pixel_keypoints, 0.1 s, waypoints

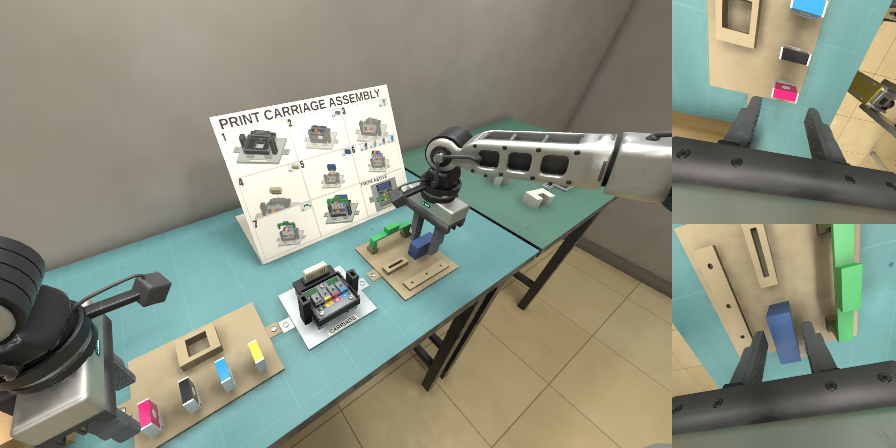R 187 37 596, 1 76 65, -54 -54 65, 40. L -241 203 320, 0 76 65, 55 54 -64, 50. Base. Camera 451, 0 -76 -65

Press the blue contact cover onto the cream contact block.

R599454499590528522584521479 L222693502291811502286724501 B501500500
